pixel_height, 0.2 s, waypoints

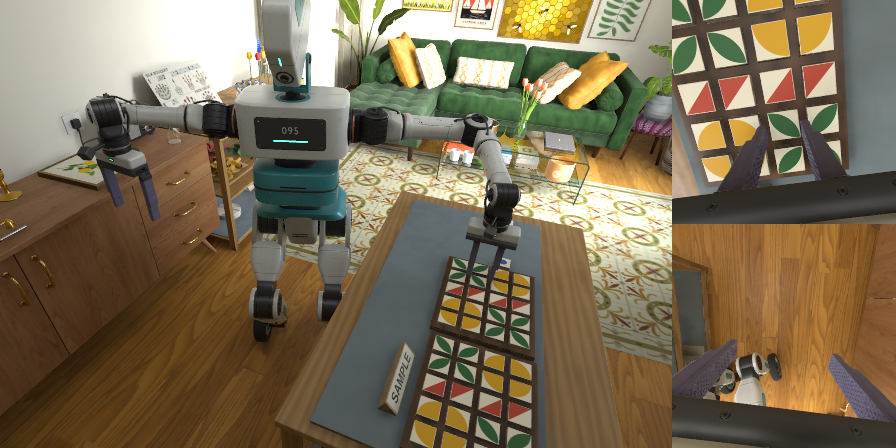R -520 577 896, 0 100 0, -89 0 46, 128. L 432 755 860, 0 100 0, -92 0 38, 47. Base. Camera 818, 1 57 82, 100 -2 0

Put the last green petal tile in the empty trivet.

R135207241 L483261091500500500540 B500500500
